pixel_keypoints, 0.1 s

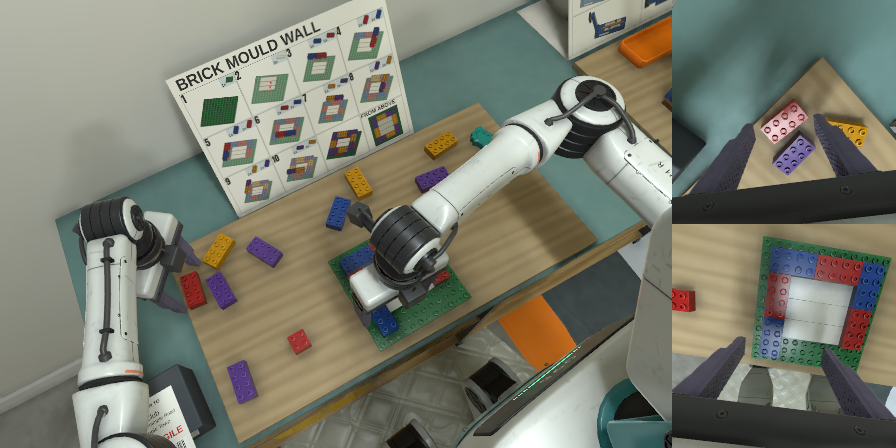R 94 127 745, 7 43 90, 87 -47 16, 100. L -271 109 820, 7 42 90, 15 -90 41, 77. Base. Camera 834, -6 -42 -90

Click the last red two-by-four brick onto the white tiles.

R560580500 L323554503353551503347628502 B500500500
